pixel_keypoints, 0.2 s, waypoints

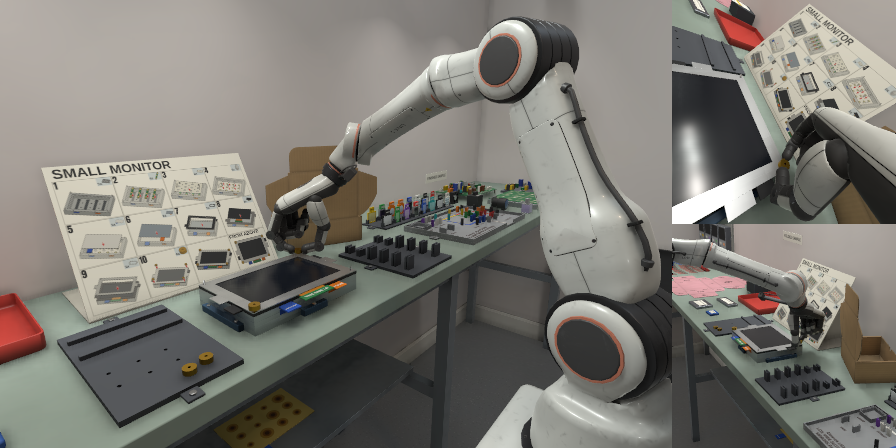R -89 71 932, -3 97 24, -100 -4 6, 3, tips 24 48 153, 26 83 156, 9 62 97, -14 58 86, -30 57 78. Base. Camera 339, -2 -97 -25

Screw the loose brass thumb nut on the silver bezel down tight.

R462470495465545496459542504t501504499i500496498m500501493r500501495l499502495
